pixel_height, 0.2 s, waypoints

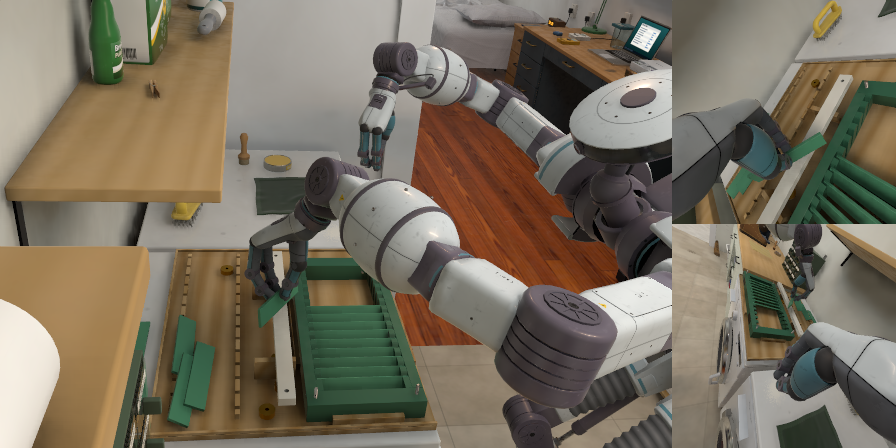R 137 636 1489, 0 100 0, -47 0 -88, 0, tips 22 51 153, 33 64 154, 9 63 154. L -54 703 1020, 4 99 -15, 93 -10 -37, 0, tips 22 -48 153, 30 -69 154, 5 -69 154. Base. Camera 825, 3 48 88, 100 -7 0

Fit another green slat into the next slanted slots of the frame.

R373160189500500500501t501500499i501499500m500500501 L302276124492532489499t503479491i499515494m501508496 B500500500
